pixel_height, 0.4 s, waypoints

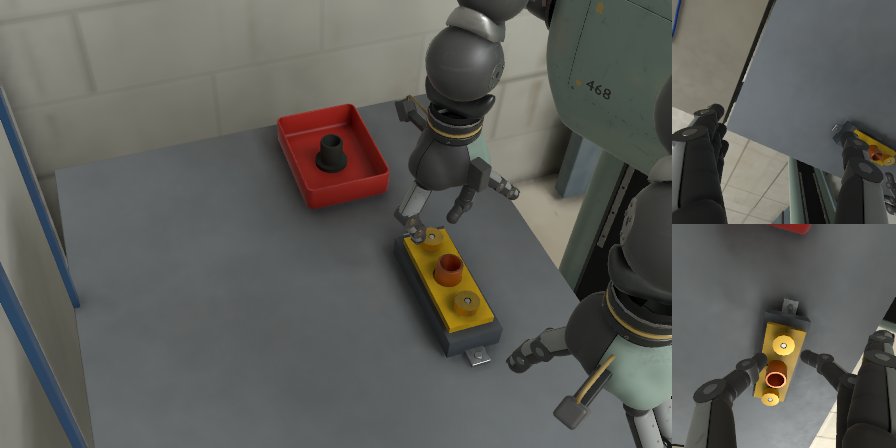R 135 698 639, 0 100 -1, 81 1 59, 37, tips 0 -28 145, 23 96 135, 0 27 147, -23 102 129. L 229 602 329, 0 100 0, -68 0 73, 126, tips 0 76 145, 23 -74 147, 0 -74 147, -23 -74 147. Base. Camera 785, 1 74 67, 100 -2 0

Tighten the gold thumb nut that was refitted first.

R432232062500479500496t500503500i500507494m500496500r500500500 L590414183 B500500500
